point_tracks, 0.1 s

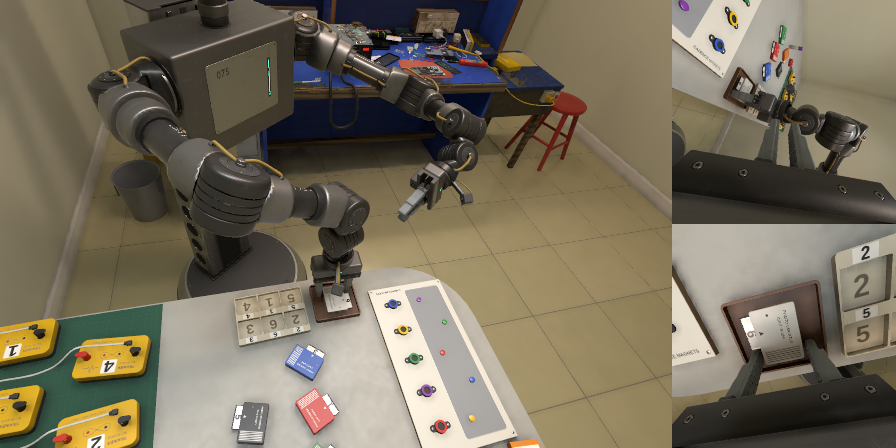R -9 162 916, -9 67 74, -97 10 -22, 59. L 158 -25 851, -69 67 -28, -14 -50 -85, 14. Camera 801, 9 -67 -74
0: (336.1, 259.6, 0.827)
1: (346.7, 285.8, 0.924)
2: (316.0, 290.3, 0.907)
10: (434.8, 179.5, 0.885)
11: (403.3, 208.4, 0.836)
12: (403.0, 216.2, 0.866)

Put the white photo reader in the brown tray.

0: (336.4, 257.2, 0.820)
1: (347.2, 283.9, 0.918)
2: (316.2, 288.4, 0.901)
10: (434.7, 179.4, 0.885)
11: (403.3, 208.3, 0.836)
12: (403.0, 216.1, 0.866)
